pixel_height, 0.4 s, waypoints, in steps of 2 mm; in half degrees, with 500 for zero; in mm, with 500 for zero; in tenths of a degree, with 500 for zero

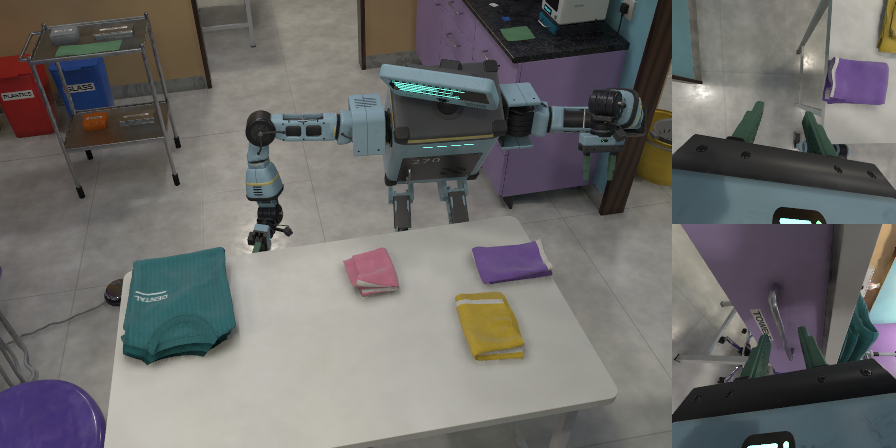R -331 1462 1515, -19 20 -96, 5 -98 -21, 39. L 696 1144 1500, -1 93 -37, -100 0 3, 55. Base. Camera 2172, -3 65 76, 100 5 0

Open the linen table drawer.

R250276350500500500496 L597175514500500500500 B500500500
